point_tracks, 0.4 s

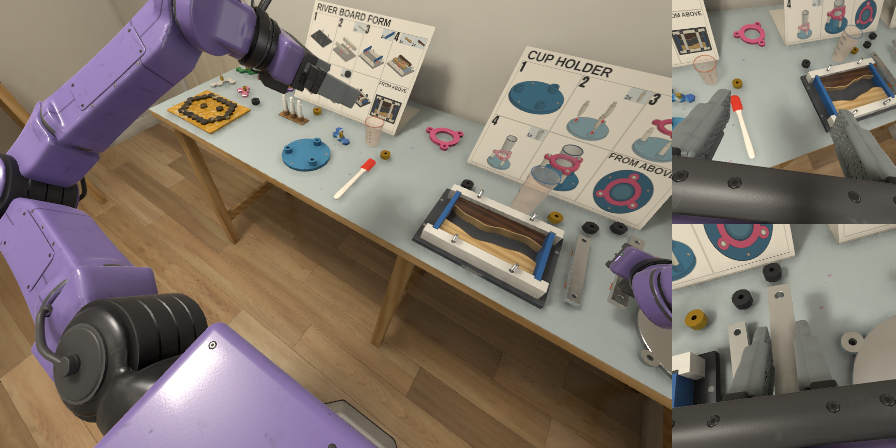R 568 67 546, 56 -14 82, 74 52 -42, 23. L -3 -232 472, 73 6 68, 45 70 -55, 94. Base. Head 34 52. Camera 545, 0 -62 -78
0: (655.6, 276.4, 0.448)
1: (620.2, 251.7, 0.555)
2: (647.0, 264.8, 0.537)
10: (268.2, 46.6, 0.390)
11: (350.0, 97.4, 0.440)
12: (318.7, 67.7, 0.503)
base: (0.000, 0.000, 0.000)
head: (0.600, 0.900)

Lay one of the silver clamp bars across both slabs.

0: (622.1, 256.7, 0.447)
1: (598.2, 237.9, 0.550)
2: (610.2, 243.4, 0.542)
10: (268.1, 46.7, 0.390)
11: (349.9, 97.4, 0.440)
12: (318.6, 67.7, 0.503)
